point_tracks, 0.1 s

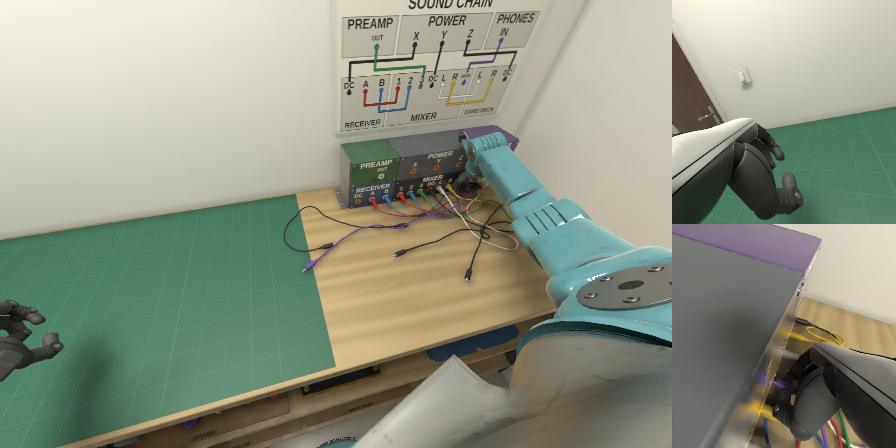R 393 -108 807, -35 37 86, 94 13 32, 0, tips 16 41 104, 18 60 108, 7 45 62. L -444 164 387, 3 29 96, 76 62 -21, 12, tips 17 -28 107, 17 -66 108, 6 -44 74. Base. Head -33 45. Camera 509, 0 -71 -71
0: (488.3, 169.1, 0.704)
1: (453.4, 189.2, 0.804)
2: (458.2, 190.3, 0.810)
3: (0.016, 0.041, 0.104)
4: (0.018, 0.060, 0.108)
5: (0.007, 0.045, 0.062)
10: (-73.3, 341.2, 0.272)
11: (55.4, 335.5, 0.384)
12: (44.7, 321.1, 0.391)
13: (0.017, -0.028, 0.107)
14: (0.017, -0.066, 0.108)
15: (0.006, -0.044, 0.074)
base: (0.000, 0.000, 0.000)
head: (-0.577, 0.785)

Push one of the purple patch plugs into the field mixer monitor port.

0: (489.0, 170.3, 0.703)
1: (453.6, 188.9, 0.805)
2: (458.3, 189.9, 0.811)
3: (0.022, 0.065, 0.086)
4: (0.024, 0.034, 0.088)
10: (-72.2, 340.2, 0.273)
11: (55.8, 334.9, 0.385)
12: (45.3, 320.6, 0.391)
base: (0.000, 0.000, -0.001)
head: (-0.579, 0.785)
